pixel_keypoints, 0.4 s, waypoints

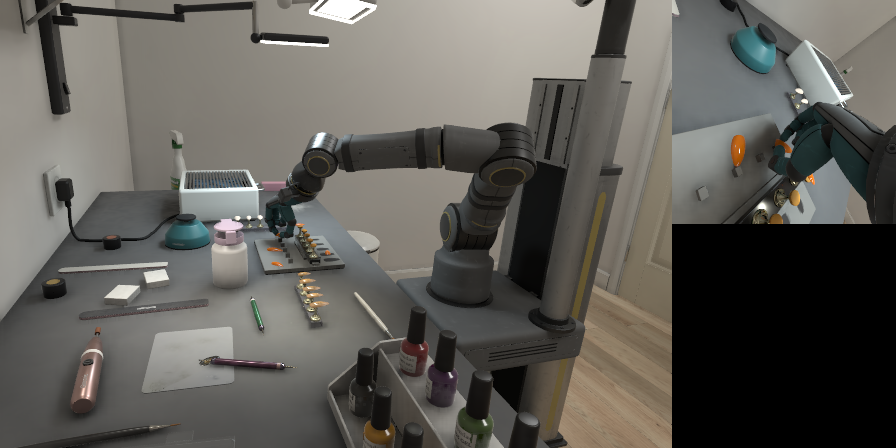R -117 27 933, -6 94 33, -69 -28 67, 3, tips 14 27 91, 15 48 92, 6 36 59. Base. Camera 1093, 4 -95 -31

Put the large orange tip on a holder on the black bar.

R447427488448514490443511486t500500499i500499500m500500502 B500500500
